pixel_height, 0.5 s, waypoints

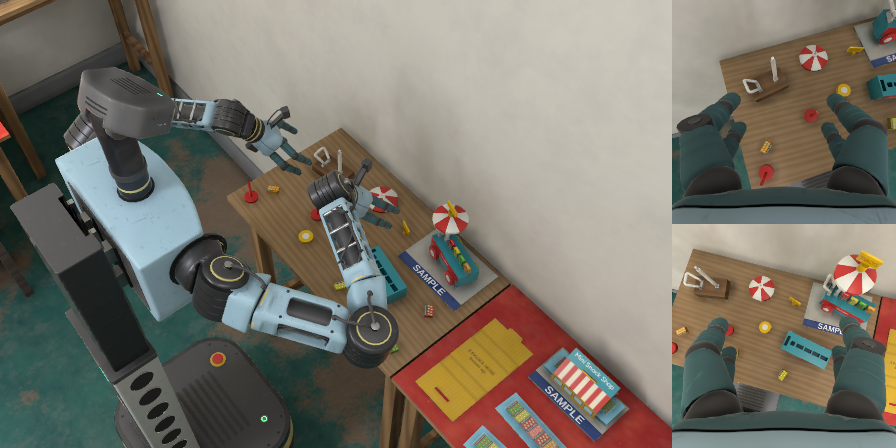R 47 1339 1013, 35 81 47, 81 0 -59, 112, tips 19 -66 131, 19 66 131, -19 66 131, -19 -66 131. L -122 1390 1217, 61 76 22, 35 0 -94, 89, tips 19 52 131, 19 -53 131, -19 -53 131, -19 53 131. Base. Camera 1578, -1 81 58, 100 2 0

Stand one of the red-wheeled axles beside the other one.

R365203239t500500500i500500500m500500500r500500500 L309192097506515483459t500477500i500521500m500521500r500479500
